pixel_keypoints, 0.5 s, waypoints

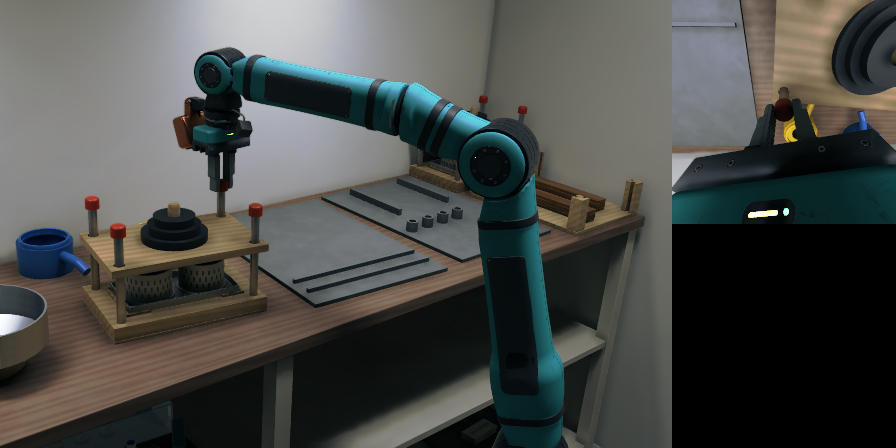R -229 -81 1665, -6 93 36, -64 24 -73, 24. Base. Camera 749, 6 -93 -36

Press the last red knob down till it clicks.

R386348499396431502374440496 B500500500
